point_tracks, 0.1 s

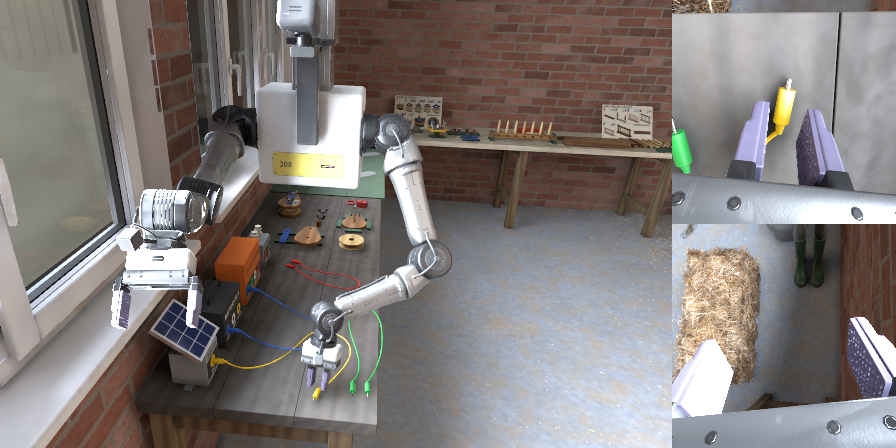R -270 143 696, 3 94 -34, -100 0 -9, 94. L -47 414 1211, -13 99 8, -96 -14 25, 26. Base. Camera 919, 3 -91 -42
0: (163.6, 241.9, 0.737)
1: (194.5, 317.3, 0.701)
2: (116.5, 318.6, 0.691)
10: (323.0, 336.6, 1.202)
11: (309.0, 379.0, 1.217)
12: (325.5, 383.0, 1.205)
base: (0.000, 0.000, 0.000)

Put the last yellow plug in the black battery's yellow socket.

0: (163.4, 241.9, 0.737)
1: (194.3, 317.3, 0.701)
2: (116.2, 318.5, 0.691)
10: (323.2, 341.9, 1.207)
11: (308.4, 384.3, 1.220)
12: (324.8, 388.6, 1.208)
